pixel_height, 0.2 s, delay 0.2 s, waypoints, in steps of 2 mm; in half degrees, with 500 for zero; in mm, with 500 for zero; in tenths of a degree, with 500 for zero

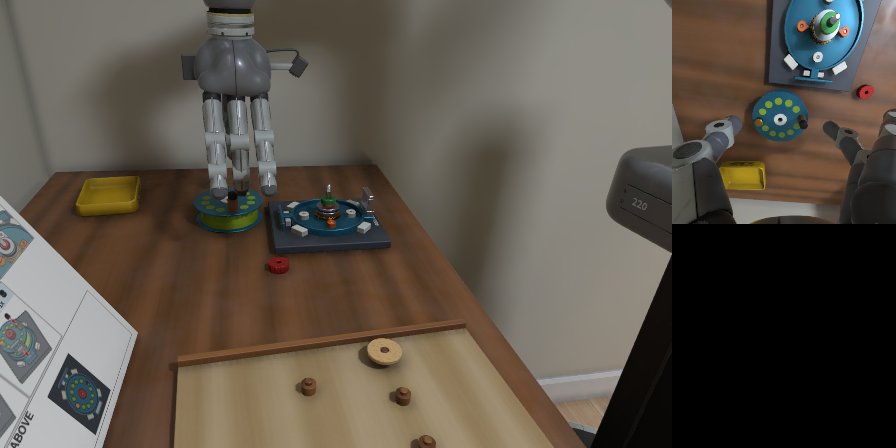R -134 250 670, 0 100 0, 24 0 -97, 112, tips 0 -70 176, 30 125 157, 0 65 178, -30 125 157. Base. Camera 1143, 2 46 89, 100 -5 0

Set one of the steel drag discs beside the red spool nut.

R292166447500473500468t500513500i500500500m500479497r500500500 B500500500
